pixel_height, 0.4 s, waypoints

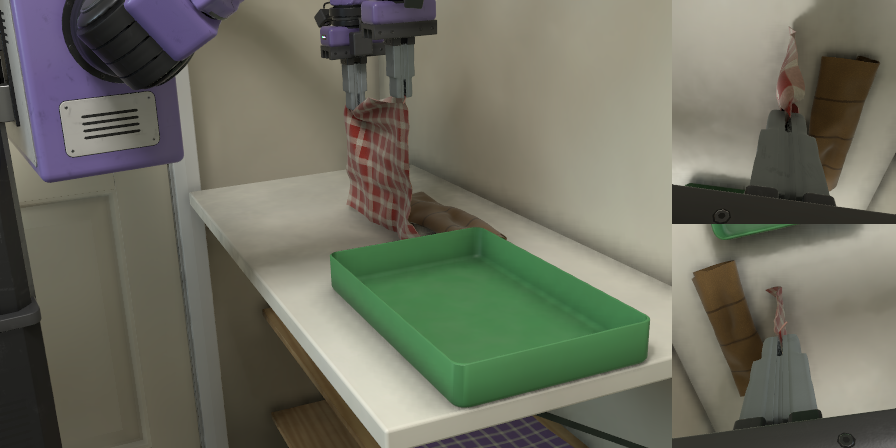R 83 181 1172, 0 100 0, -94 0 -35, 2. L 21 225 1345, 0 100 0, 94 0 35, 3. Base. Camera 426, -2 31 95, 100 5 0

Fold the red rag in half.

R360134186500500500498 L320142139500500500498 B500500500
